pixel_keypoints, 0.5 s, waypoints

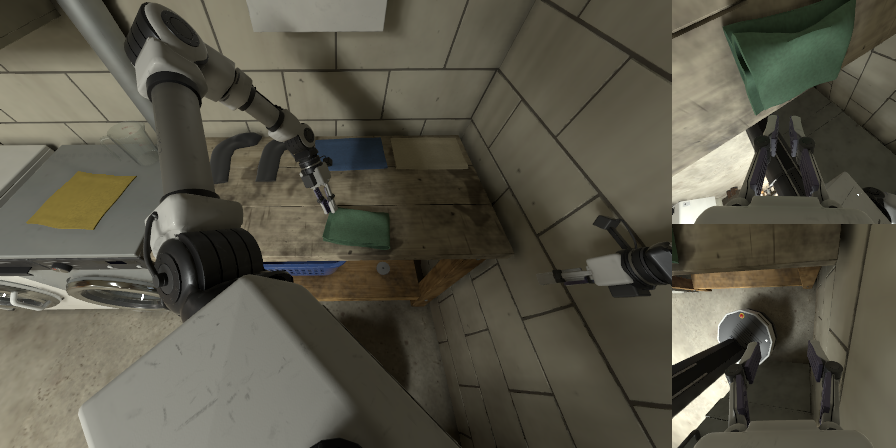R 503 126 525, -19 37 91, 98 6 18, 60. L -19 -51 722, 37 84 39, 82 -10 -57, 14. Camera 1550, 0 -54 -84

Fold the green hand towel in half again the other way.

R788567499704580501732581499 L480446476495496513485497499
